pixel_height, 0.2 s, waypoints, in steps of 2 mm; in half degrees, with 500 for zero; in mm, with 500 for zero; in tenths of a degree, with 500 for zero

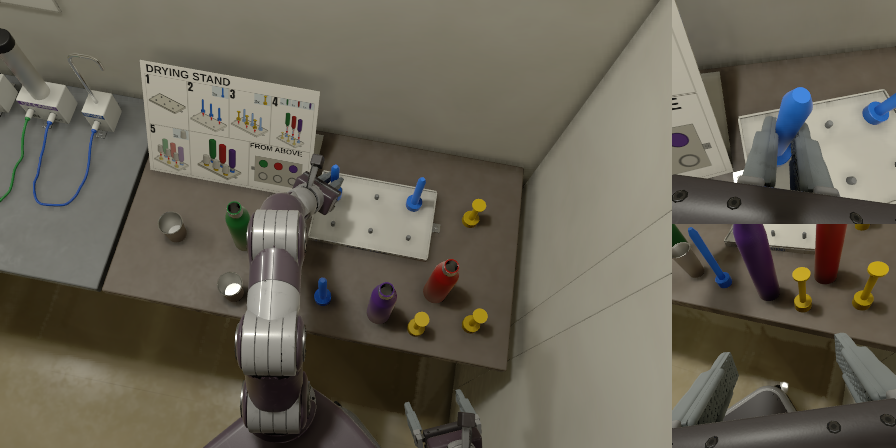R 217 1204 99, -17 67 72, 97 0 23, 94. L 18 1256 608, 41 66 63, 83 1 -55, 17. Base. Camera 2193, 2 93 37, 100 -2 0

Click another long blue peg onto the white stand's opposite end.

R434404494 L336175467501500499483 B500500500
